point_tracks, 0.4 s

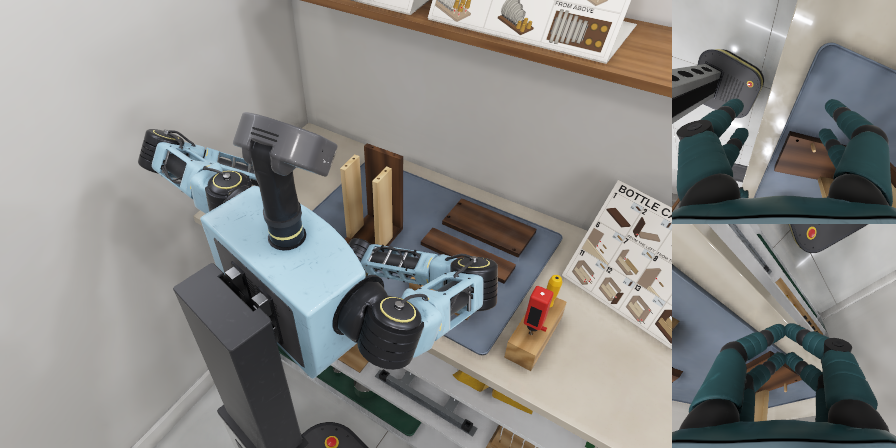R 51 185 1548, 0 49 87, -96 24 -13, 0, tips 18 -5 130, 19 8 131, -19 8 130, -19 -5 131. L -125 52 1652, 8 70 71, 31 -70 65, 85, tips 19 51 131, 19 -50 131, -19 -50 131, -19 50 131. Base. Camera 1291, -8 -70 -71
0: (355.2, 273.7, 1.444)
1: (357.5, 291.3, 1.550)
2: (350.3, 293.1, 1.547)
3: (0.018, -0.005, 0.130)
4: (0.019, 0.008, 0.131)
5: (-0.019, 0.008, 0.130)
6: (-0.019, -0.005, 0.131)
10: (285.3, 211.3, 1.567)
11: (297.7, 228.4, 1.686)
12: (284.4, 254.7, 1.618)
13: (0.019, 0.051, 0.131)
14: (0.019, -0.050, 0.131)
15: (-0.019, -0.050, 0.131)
16: (-0.019, 0.050, 0.131)
base: (0.000, 0.000, 0.000)

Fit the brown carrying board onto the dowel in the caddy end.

0: (354.5, 273.5, 1.444)
1: (356.9, 291.1, 1.550)
2: (349.7, 293.0, 1.547)
3: (0.018, -0.004, 0.130)
4: (0.019, 0.004, 0.129)
5: (-0.019, 0.005, 0.129)
6: (-0.019, -0.001, 0.129)
10: (284.7, 211.3, 1.567)
11: (297.2, 228.4, 1.686)
12: (283.9, 254.7, 1.619)
13: (0.019, 0.050, 0.131)
base: (-0.026, -0.046, -0.078)
